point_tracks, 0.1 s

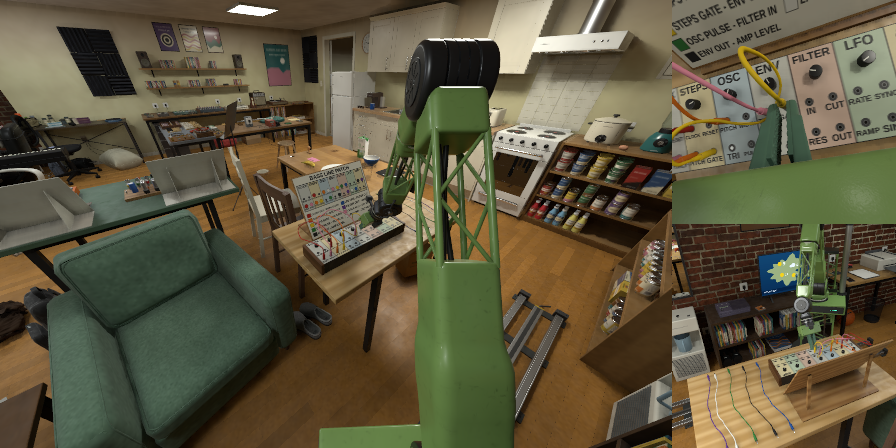R 118 14 1037, -34 41 85, 81 -34 48, 9. Base. Head -2 35. Camera 1493, 0 -82 -57
0: (373.0, 214.8, 0.935)
1: (358.2, 227.2, 1.030)
2: (362.9, 225.0, 1.044)
base: (0.000, 0.000, 0.000)
head: (-0.033, 0.606)

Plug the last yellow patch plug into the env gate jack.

0: (372.9, 215.4, 0.937)
1: (358.8, 227.4, 1.034)
2: (362.1, 225.9, 1.044)
head: (-0.035, 0.606)
